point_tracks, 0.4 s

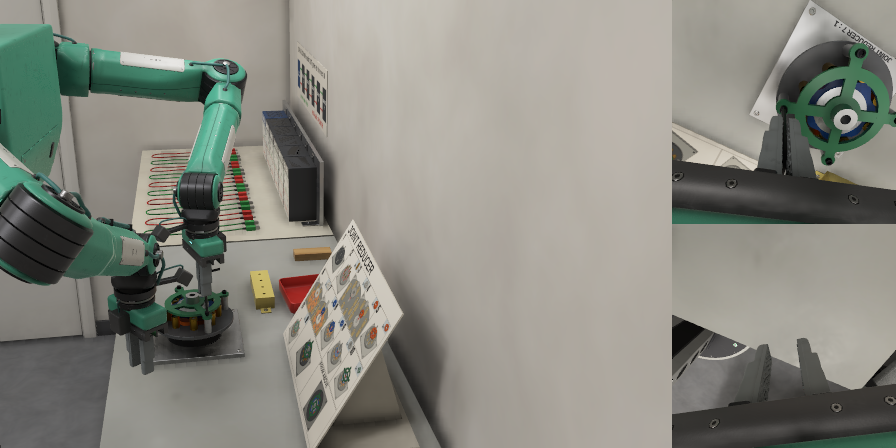R -342 243 1340, -2 93 37, 74 26 -62, 26. L -266 131 1546, -2 93 37, -50 -32 80, 5. Base. Camera 843, 1 -93 -37
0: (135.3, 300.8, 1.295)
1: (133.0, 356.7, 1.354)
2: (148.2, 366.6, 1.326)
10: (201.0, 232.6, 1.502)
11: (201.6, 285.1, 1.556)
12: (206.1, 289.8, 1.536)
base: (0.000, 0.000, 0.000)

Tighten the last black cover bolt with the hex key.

0: (135.3, 300.9, 1.295)
1: (133.0, 356.8, 1.354)
2: (148.2, 366.7, 1.325)
10: (201.1, 232.7, 1.504)
11: (206.6, 285.5, 1.557)
12: (200.9, 289.4, 1.539)
